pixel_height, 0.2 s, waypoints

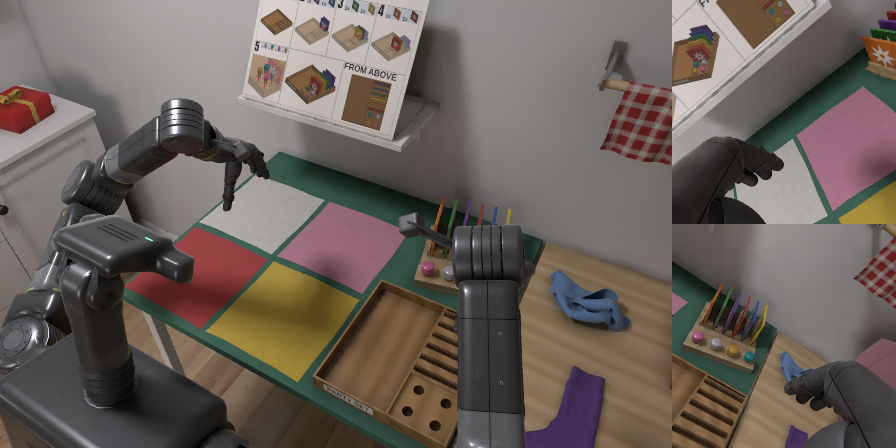R 188 598 498, -5 100 6, 57 -2 82, 96, tips 15 -12 123, 21 106 124, 4 106 125, -13 107 122, -28 104 102. L -198 644 825, 0 100 0, -51 0 -86, 96, tips 15 12 123, 21 -106 124, 4 -106 125, -13 -107 122, -28 -104 102. Base. Camera 956, -2 67 74, 100 3 0

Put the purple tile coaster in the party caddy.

R499304352511515509500 L245188313500500500500 B500500500
